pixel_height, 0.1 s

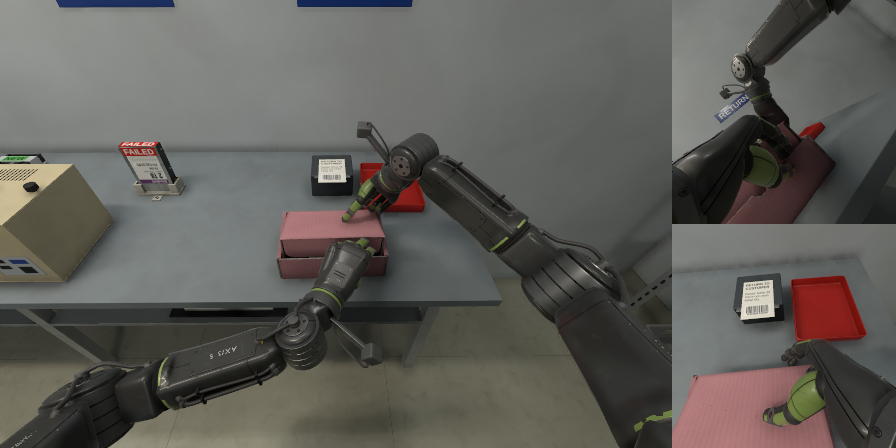R 39 454 511, -60 79 -13, 32 40 86, 77, tips 16 2 125, 23 94 125, 6 93 126, -10 40 66, -22 39 59. L 53 471 378, 25 65 71, -39 74 -54, 10, tips 15 -34 124, 24 -61 126, 7 -58 125, -10 -41 66, -21 -39 60. Base. Head -3 44. Camera 544, 0 70 72, 100 0 0

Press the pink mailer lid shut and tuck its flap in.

R351214082508500499498t495503500i500500500m500501500r500500500l500500501 L361261075505500500503t500500500i500500500m500494502r500500500l500500500 B500500500
